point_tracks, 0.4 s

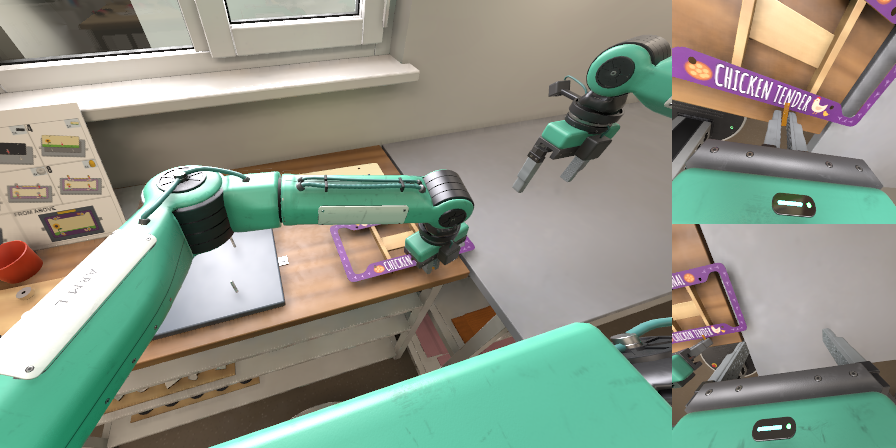R 423 -89 550, 0 67 74, 96 -21 18, 110. L 205 89 587, 17 62 77, 87 -47 18, 9. Base. Head -16 48. Camera 526, 0 -67 -75
0: (584.3, 123.0, 0.461)
1: (517.0, 184.7, 0.538)
2: (569.6, 173.3, 0.562)
10: (436.1, 231.4, 0.495)
11: (435.2, 261.0, 0.590)
12: (424.3, 267.7, 0.585)
base: (0.000, 0.000, 0.000)
head: (-0.281, 0.839)

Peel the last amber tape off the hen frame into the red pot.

0: (584.2, 123.1, 0.461)
1: (516.9, 184.7, 0.538)
2: (569.6, 173.3, 0.562)
10: (437.0, 229.9, 0.492)
11: (434.2, 260.9, 0.586)
12: (426.7, 265.5, 0.583)
head: (-0.282, 0.838)
